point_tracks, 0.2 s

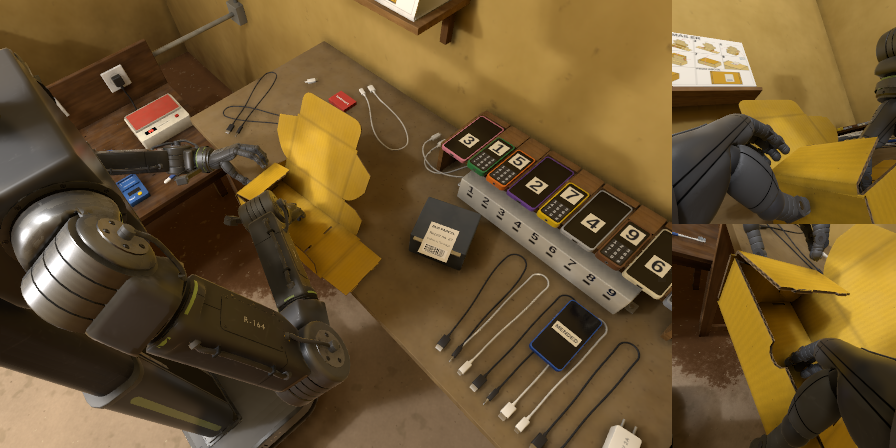R -122 21 952, 3 65 76, 22 -75 63, 81, tips 12 -6 103, 17 89 104, 2 92 102, -10 90 102, -23 88 86. L -191 -122 976, 82 55 18, -56 67 49, 48, tips 11 -8 104, 18 -69 106, 3 -70 105, -11 -70 102, -23 -71 92. Base. Camera 1668, -9 -54 -84
0: (275.7, 196.0, 0.860)
1: (276.0, 248.7, 0.920)
2: (289.0, 216.0, 0.983)
3: (0.012, -0.006, 0.103)
4: (0.017, 0.089, 0.104)
5: (0.002, 0.092, 0.102)
6: (-0.010, 0.090, 0.102)
7: (-0.023, 0.088, 0.086)
10: (211.9, 143.1, 0.954)
11: (249.0, 182.6, 0.993)
12: (262.2, 161.7, 0.959)
13: (0.011, -0.008, 0.104)
14: (0.018, -0.069, 0.106)
15: (0.003, -0.070, 0.105)
16: (-0.011, -0.070, 0.102)
17: (-0.023, -0.071, 0.092)
base: (0.000, 0.000, 0.000)

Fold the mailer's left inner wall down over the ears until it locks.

0: (277.5, 199.5, 0.876)
1: (275.8, 252.8, 0.928)
2: (288.6, 222.1, 0.996)
3: (0.013, -0.007, 0.103)
4: (0.018, 0.089, 0.104)
5: (0.007, 0.087, 0.107)
6: (-0.010, 0.091, 0.102)
10: (211.2, 145.6, 0.959)
11: (250.6, 182.5, 0.992)
12: (262.9, 160.2, 0.972)
13: (0.014, -0.013, 0.104)
17: (-0.024, -0.072, 0.092)
